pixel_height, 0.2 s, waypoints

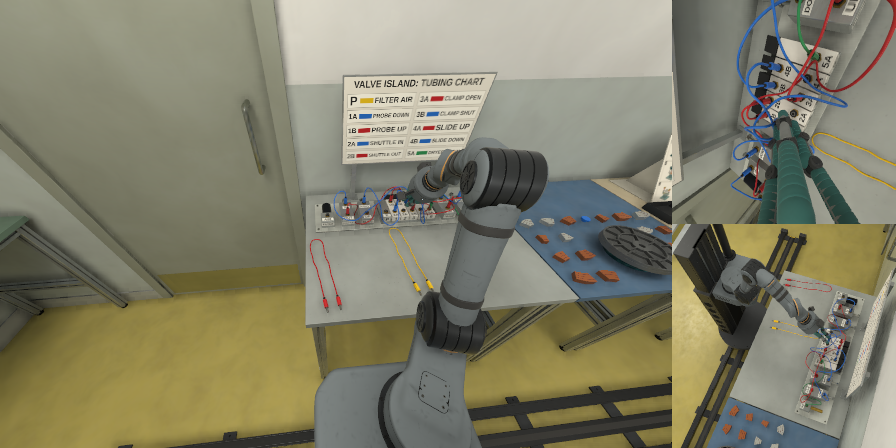R 273 527 675, -5 81 58, 90 29 -32, 14. Base. Head -5 44. Camera 635, 0 69 72, 100 0 0

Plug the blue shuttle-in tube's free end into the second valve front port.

R407200106500500500486 B500500500
